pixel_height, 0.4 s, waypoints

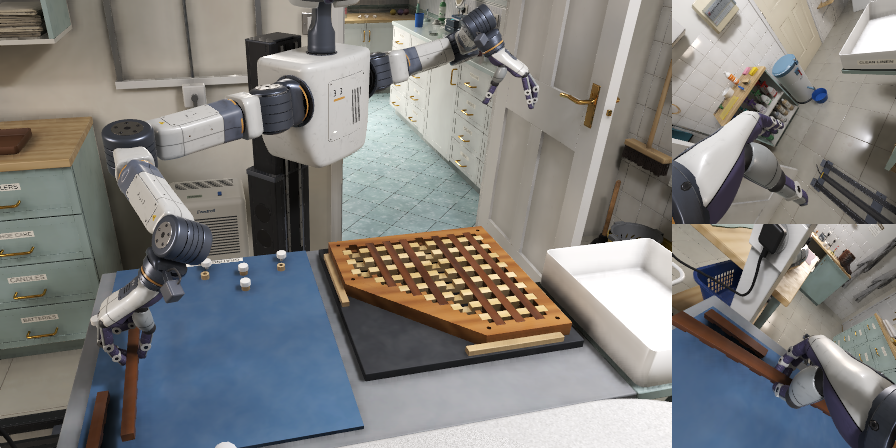R -338 634 712, -1 100 -1, -97 -1 -26, 13, tips 15 33 124, 24 60 125, 6 61 125, -10 40 59, -21 40 54. L 465 421 1464, 0 100 0, -95 0 31, 96, tips 15 12 123, 21 -106 124, 4 -106 125, -13 -107 122, -28 -104 102. Base. Camera 700, 0 48 88, 100 -1 0

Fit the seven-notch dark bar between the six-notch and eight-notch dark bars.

R163326101497468502488t502516495i498492497m499493497r500501498l500501498 L508101279 B500500500
